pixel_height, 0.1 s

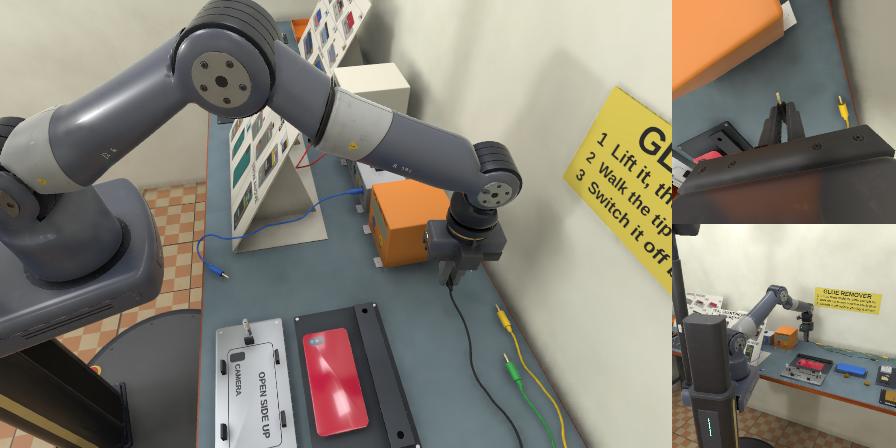R 196 546 377, -1 100 -2, 100 1 1, 10. Base. Camera 602, 0 74 68, 100 0 0

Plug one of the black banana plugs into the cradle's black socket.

R437257096496517505490 B500500500
